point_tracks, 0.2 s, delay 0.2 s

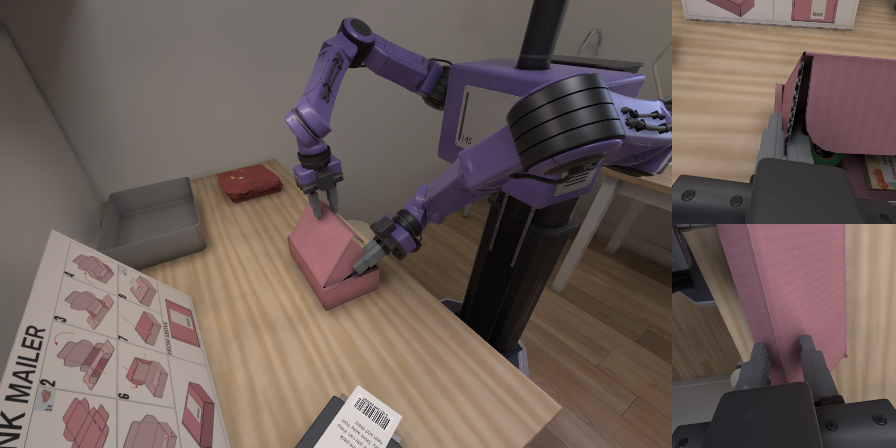R -25 -33 724, 14 78 60, -88 37 -28, 33. L 48 89 670, -77 63 0, -37 -46 81, 6. Base. Camera 550, -5 -82 -57
0: (315.4, 163.0, 0.651)
1: (334.3, 204.9, 0.731)
2: (314.4, 213.0, 0.716)
10: (399.4, 229.0, 0.670)
11: (354.5, 260.5, 0.680)
12: (359.6, 267.2, 0.659)
base: (0.000, 0.000, 0.000)

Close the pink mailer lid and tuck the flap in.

0: (338.8, 166.1, 0.682)
1: (330.3, 214.0, 0.740)
2: (315.9, 212.9, 0.719)
10: (399.4, 228.3, 0.670)
11: (355.0, 260.7, 0.678)
12: (359.0, 265.8, 0.662)
